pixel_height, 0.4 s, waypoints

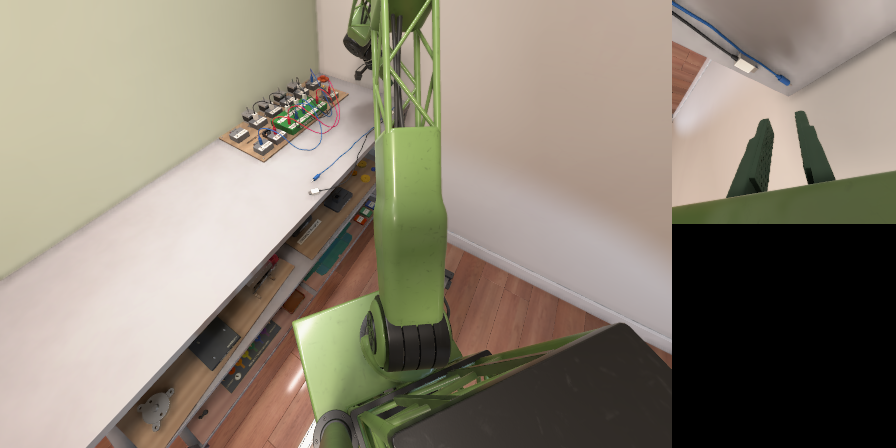R 222 513 1071, 59 76 27, -42 0 91, 27. Base. Head -20 55. Camera 632, 0 82 57, 100 0 0

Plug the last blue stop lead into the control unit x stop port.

R392096061512479479500 B500500500 E500500
